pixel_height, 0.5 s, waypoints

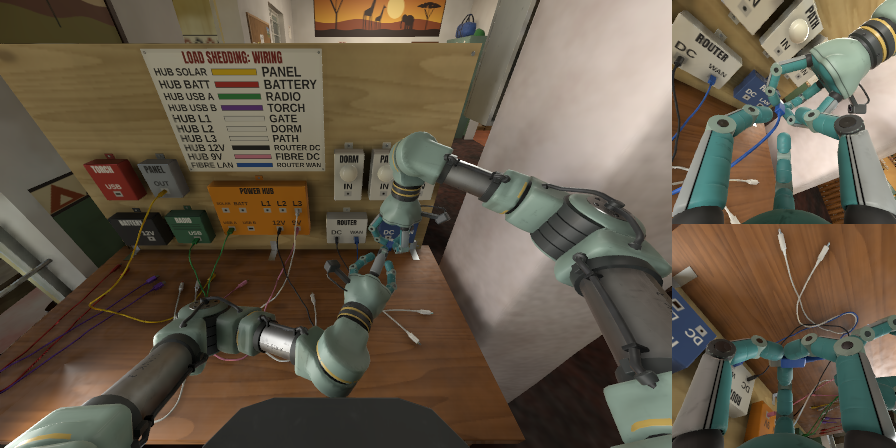R 147 390 433, -3 100 -1, -81 -3 -59, 11, tips 0 -9 131, 10 3 129, -17 11 132. L 102 368 368, 42 -1 91, 15 -99 -8, 31, tips 0 23 146, 20 -12 146, -21 -12 147. Base. Head 0 36. Camera 609, 0 59 81, 100 0 0

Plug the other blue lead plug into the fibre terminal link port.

R392245219500500500489t500504497i496501498m509493495 L386254226501497500483t500494499i493504499m507504499 B500500500
